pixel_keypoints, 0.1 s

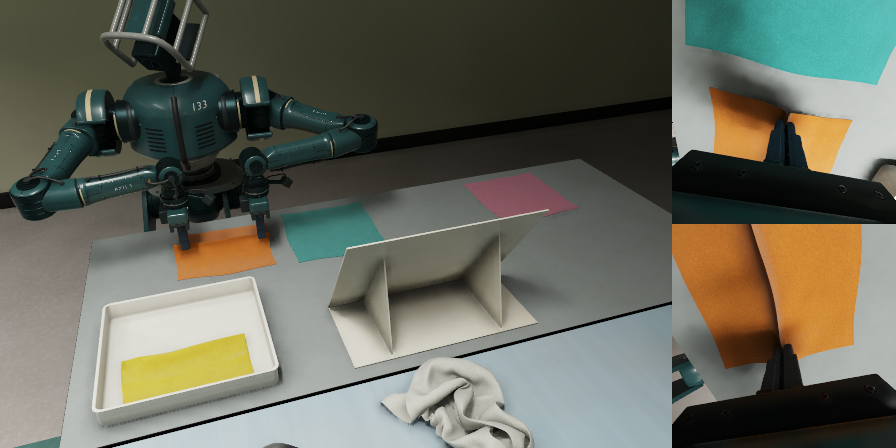R -395 53 1393, 3 85 53, 25 50 -83, 2. L -201 24 1431, 3 85 52, 24 50 -83, 2. Base. Camera 807, -2 -85 -53

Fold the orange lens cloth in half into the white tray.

R339456489347515487347520491 L419440490424503492424498487 B500500500
